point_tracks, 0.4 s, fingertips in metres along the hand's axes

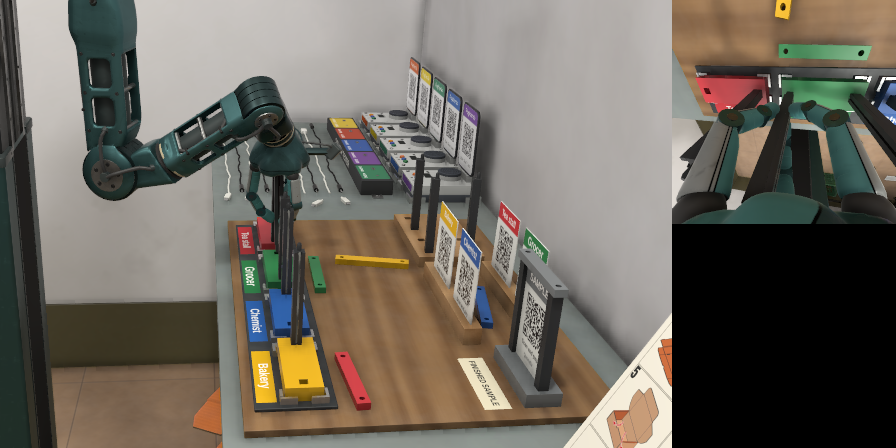R -99 -16 1471, -5 86 50, -39 45 -81, 12, tips 0 -15 153, 13 8 152, -11 6 151. Base. Camera 633, 5 -93 -36
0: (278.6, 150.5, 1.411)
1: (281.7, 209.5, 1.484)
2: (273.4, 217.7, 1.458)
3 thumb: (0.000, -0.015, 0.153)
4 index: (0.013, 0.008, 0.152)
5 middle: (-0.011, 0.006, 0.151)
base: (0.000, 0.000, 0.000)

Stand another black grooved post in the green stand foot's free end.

0: (278.4, 155.6, 1.414)
1: (279.9, 215.8, 1.482)
2: (274.8, 220.9, 1.466)
3 thumb: (0.000, -0.002, 0.147)
4 index: (-0.001, -0.001, 0.144)
5 middle: (-0.001, 0.000, 0.145)
